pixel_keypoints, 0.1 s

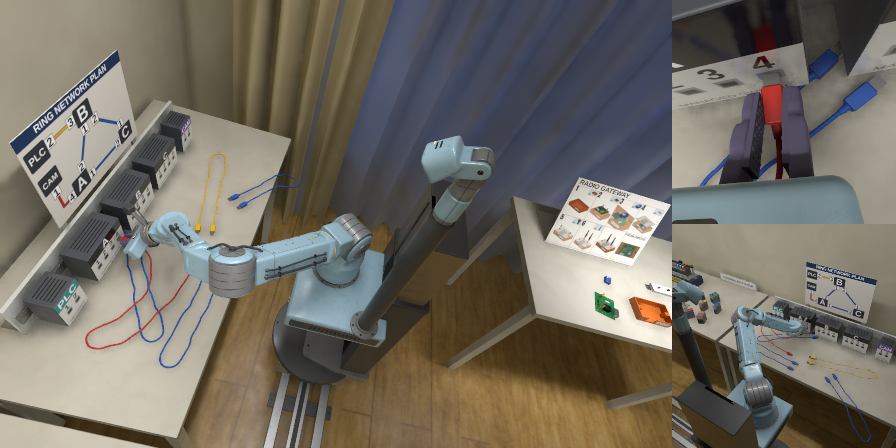R -631 41 1130, -91 14 39, 17 -75 64, 15. Base. Camera 1105, 22 -60 -77

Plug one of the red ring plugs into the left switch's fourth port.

R320511500290522504293514496 B500500500
